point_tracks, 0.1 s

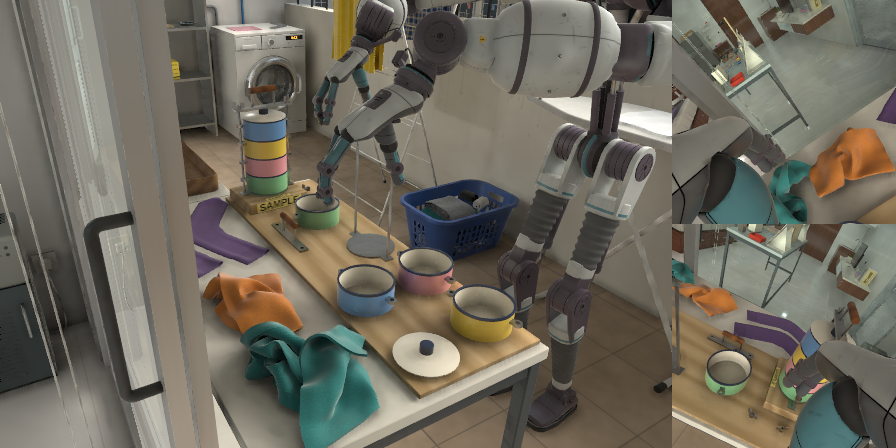R 32 -294 1446, 10 92 38, -88 26 -40, 119, tips 21 -14 152, 34 130 154, 9 130 155. L 46 -67 914, -1 89 45, 88 -21 44, 119, tips 22 14 152, 34 -129 154, 9 -130 154. Base. Camera 621, 1 -89 -45
0: (342.8, 66.1, 1.401)
1: (369.3, 108.0, 1.474)
2: (323.8, 117.2, 1.419)
3: (0.021, -0.014, 0.152)
4: (0.034, 0.130, 0.154)
5: (0.009, 0.130, 0.155)
10: (364.8, 113.1, 0.859)
11: (396.3, 176.0, 0.944)
12: (325.8, 190.8, 0.884)
13: (0.022, 0.014, 0.152)
14: (0.034, -0.129, 0.154)
15: (0.009, -0.130, 0.154)
base: (0.000, 0.000, 0.000)

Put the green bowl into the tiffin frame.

0: (343.4, 64.7, 1.384)
1: (369.0, 107.3, 1.461)
2: (323.4, 116.1, 1.403)
5: (0.008, 0.130, 0.155)
10: (364.8, 113.9, 0.860)
11: (396.4, 176.6, 0.945)
12: (326.0, 191.6, 0.885)
15: (0.008, -0.130, 0.154)
